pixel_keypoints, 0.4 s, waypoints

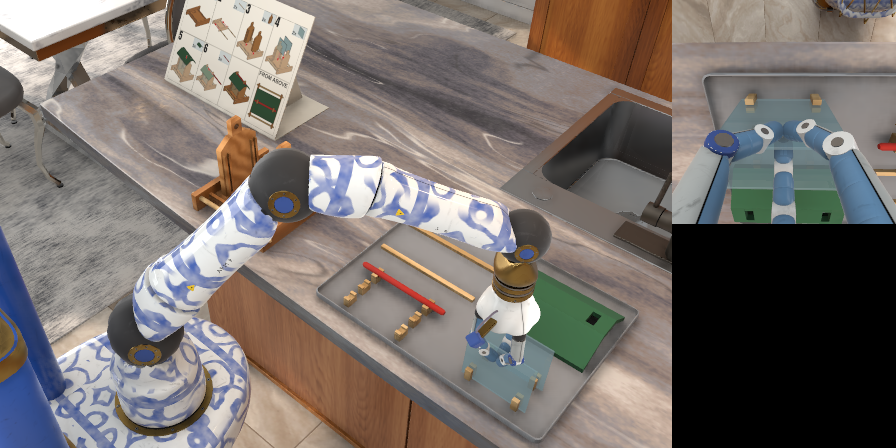R 257 205 1152, 2 75 66, -31 -62 72, 2, tips 0 -9 146, 7 3 147, -9 5 148. Base. Camera 1941, 0 -74 -67

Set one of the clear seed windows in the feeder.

R672612497669708487654670507t500526482i469484472m536480468 B500499500
